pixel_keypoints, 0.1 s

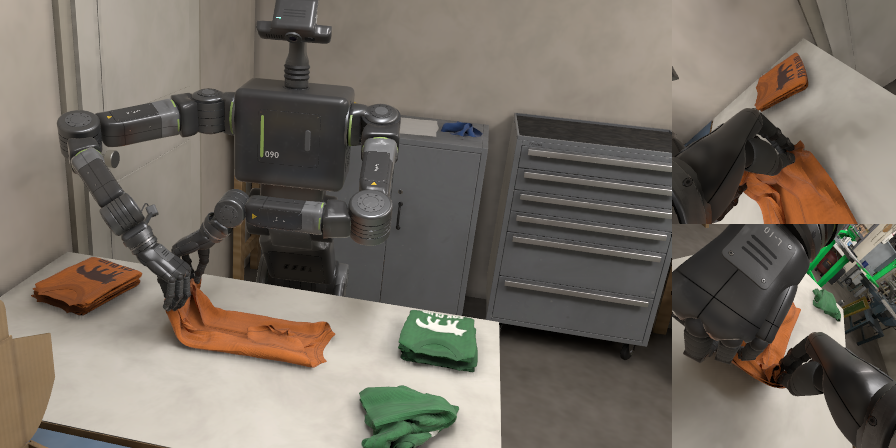R -358 169 1486, -8 92 38, 98 14 -15, 0, tips 11 44 123, 21 52 125, 3 55 127, -12 47 121, -28 49 110. L -340 126 1595, -7 93 37, 98 14 -16, 1, tips 16 -36 125, 22 -51 126, 5 -52 126, -13 -48 122, -28 -49 109. Base. Camera 1590, 7 -93 -37

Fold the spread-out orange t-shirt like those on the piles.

R347531493343604493352606493t508531484i499483492m502486493r500500500l500501500 L366501493368572494363571493t504462481i496521490m500510495r500501500l500500500
